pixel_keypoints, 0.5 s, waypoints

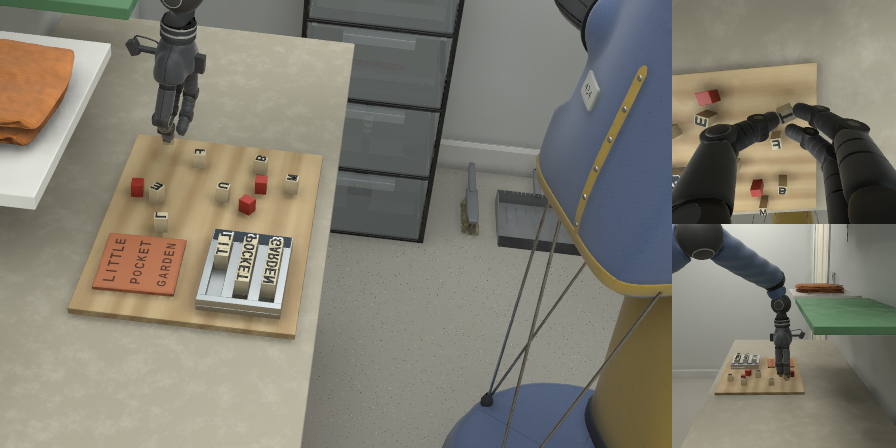R -287 -170 1952, -15 78 61, 22 -57 79, 11, tips 0 -17 176, 15 20 178, -15 12 176. Base. Camera 1148, 9 -79 -61

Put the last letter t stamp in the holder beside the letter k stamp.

R345291450342387456351381450t500505498i500492498m500500500
